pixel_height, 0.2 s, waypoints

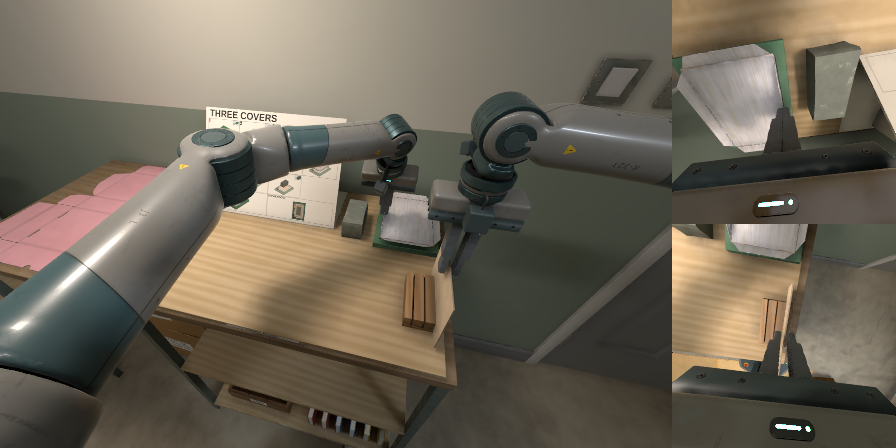R 210 388 327, 0 100 0, 97 0 -24, 13. L 139 474 609, 8 95 30, -97 0 24, 0. Base. Camera 536, 0 66 75, 100 0 0

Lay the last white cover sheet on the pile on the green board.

R449265148501499500500 L384207062500500500500 B500500500
